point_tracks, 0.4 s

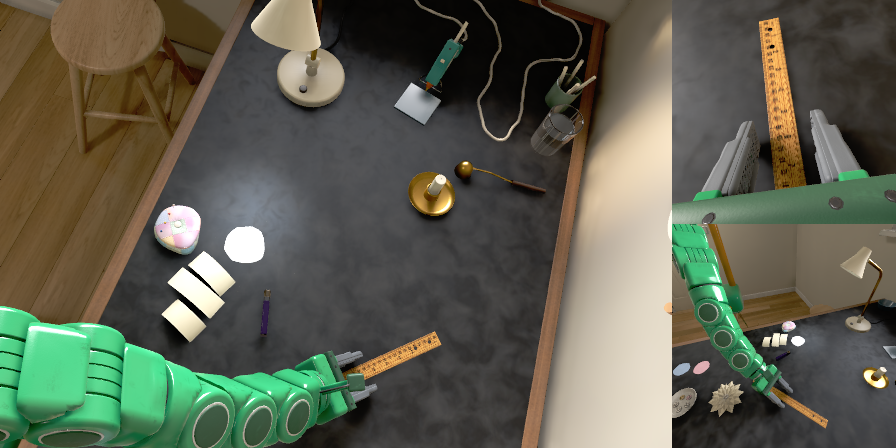R 40 253 978, 59 0 81, 40 87 -29, 48. Camera 1009, 12 -37 -92
0: (314.6, 389.9, 0.881)
1: (350.3, 354.4, 0.988)
2: (367.2, 392.4, 0.968)

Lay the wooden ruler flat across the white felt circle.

0: (314.9, 389.9, 0.882)
1: (350.5, 354.4, 0.989)
2: (367.3, 392.4, 0.969)
